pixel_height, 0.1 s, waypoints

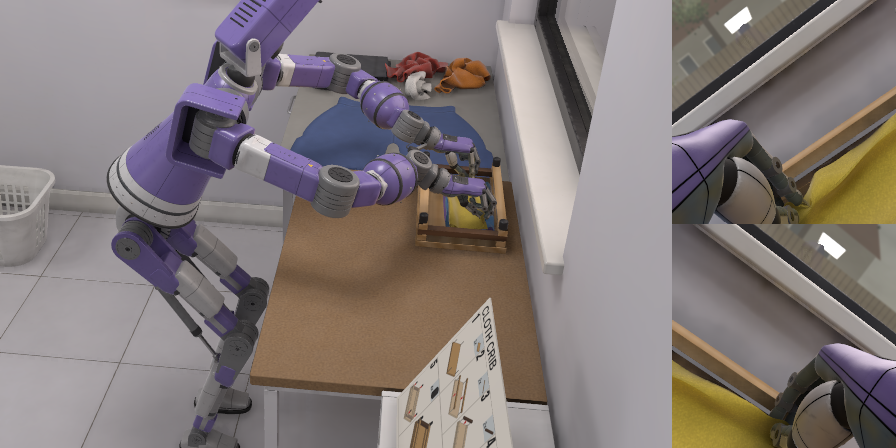R 411 1142 1881, 46 89 -5, 88 -46 -9, 0, tips 16 42 122, 23 56 124, 7 55 123, -10 44 56. L 408 1142 2085, 46 89 -4, -88 46 9, 0, tips 14 -36 124, 24 -49 125, 5 -47 126, -10 -43 56. Base. Camera 1209, 2 53 85, 100 -3 0

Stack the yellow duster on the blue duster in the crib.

R481216059500500500501t501506498i499496498m500497499r500500500 L470176059499500499500t502485495i498508496m501507496r500501501 B500500500
